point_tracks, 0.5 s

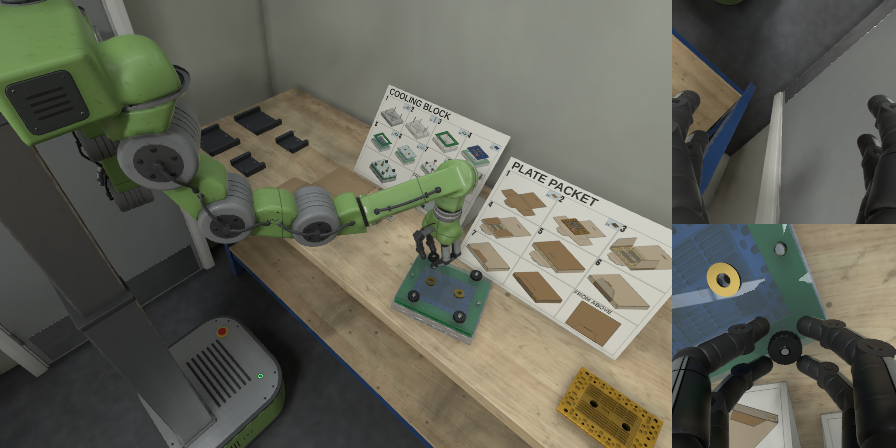R 249 82 986, 0 70 71, -58 -58 57, 20, tips 19 -18 147, 18 18 147, -18 18 147, -18 -18 147. L -721 -153 1330, 0 71 71, -100 -1 0, 126, tips 18 74 147, 18 -74 147, -18 -74 147, -18 74 147. Base. Camera 832, 0 -70 -71
0: (442.6, 222.1, 0.900)
1: (438.9, 260.4, 0.974)
2: (427.4, 250.4, 0.997)
3: (0.019, -0.018, 0.147)
4: (0.018, 0.018, 0.147)
5: (-0.018, 0.018, 0.147)
6: (-0.018, -0.018, 0.147)
10: (110.3, 149.0, 1.245)
11: (103.4, 178.3, 1.330)
12: (145.9, 178.6, 1.330)
13: (0.018, 0.074, 0.147)
14: (0.018, -0.074, 0.147)
15: (-0.018, -0.074, 0.147)
16: (-0.018, 0.074, 0.147)
base: (0.000, 0.000, 0.000)

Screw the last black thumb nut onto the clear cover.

0: (442.8, 222.4, 0.900)
1: (440.7, 254.5, 0.988)
2: (425.7, 256.8, 0.983)
3: (0.018, -0.019, 0.147)
10: (110.4, 149.0, 1.245)
11: (103.4, 178.3, 1.330)
12: (145.9, 178.6, 1.330)
